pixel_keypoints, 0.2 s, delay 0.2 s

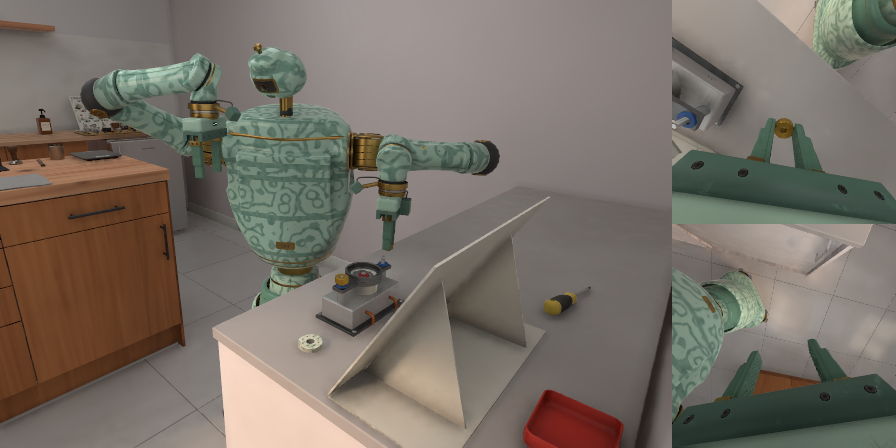R -300 -129 967, -3 94 33, -25 31 -91, 65. L 127 45 992, -3 95 31, 31 -29 91, 25. Base. Camera 447, 2 -95 -32

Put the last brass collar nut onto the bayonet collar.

R369340500 L555417464552490456552494477 B500500500
